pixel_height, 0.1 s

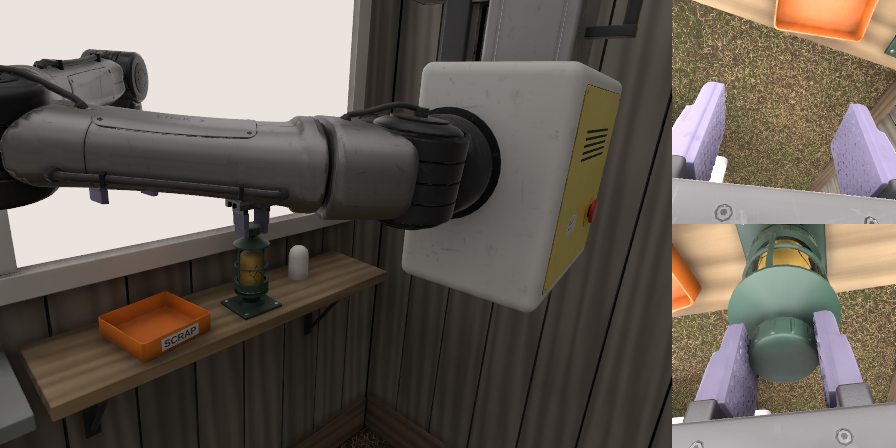R -166 280 870, 0 100 0, 69 0 73, 39. L -328 163 665, 0 100 0, 59 0 81, 71. Base. Camera 464, 2 29 96, 100 -6 0

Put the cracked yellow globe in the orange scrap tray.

R250226186500463500490 L124190302 B500500500
